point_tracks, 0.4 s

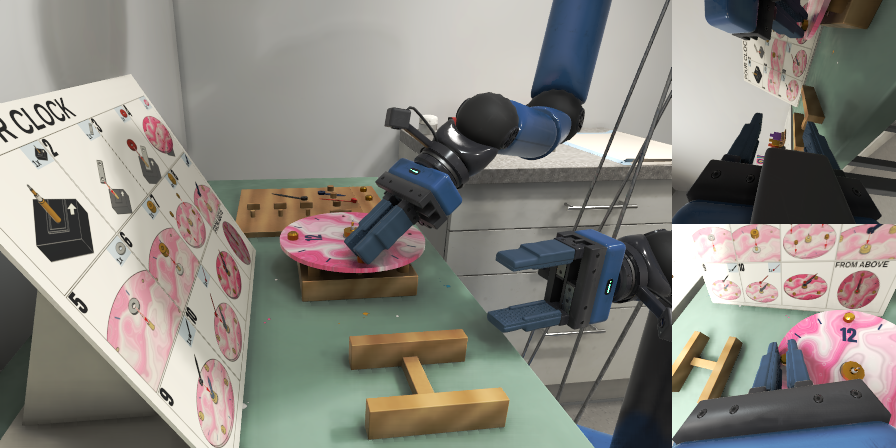R 32 27 571, -71 69 -12, -45 -32 83, 13. L 179 69 487, -94 11 -31, -1 93 36, 60. Base. Camera 1157, 1 -93 -36
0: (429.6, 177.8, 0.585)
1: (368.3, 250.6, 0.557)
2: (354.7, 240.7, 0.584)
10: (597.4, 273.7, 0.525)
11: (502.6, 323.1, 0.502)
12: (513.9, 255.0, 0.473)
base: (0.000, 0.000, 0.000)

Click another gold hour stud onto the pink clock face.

0: (429.1, 183.1, 0.587)
1: (365.3, 253.9, 0.565)
2: (357.1, 247.7, 0.581)
10: (597.3, 273.6, 0.525)
11: (502.6, 322.9, 0.502)
12: (513.9, 254.8, 0.473)
